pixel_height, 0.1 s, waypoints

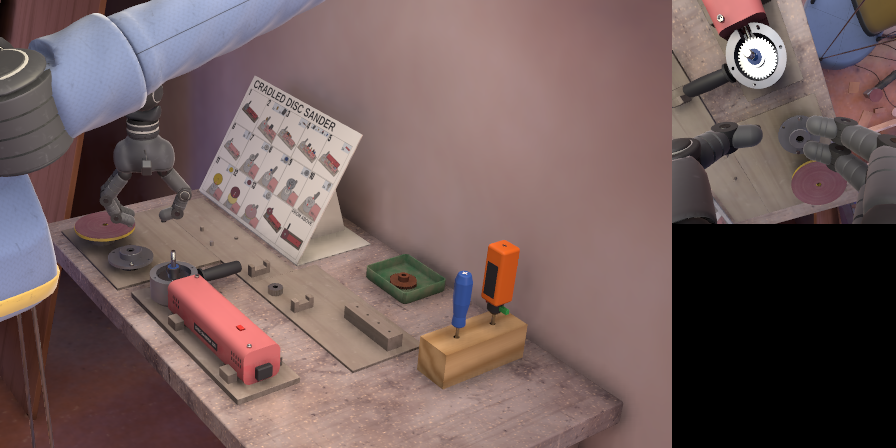R -322 895 1770, 1 100 -1, -99 1 -17, 45, tips 0 -35 159, 15 33 160, -15 33 160. Base. Camera 1026, 2 45 89, 100 -5 0

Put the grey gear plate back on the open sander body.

R128230081500499500499t500500501i500500500m500500500 B500500500
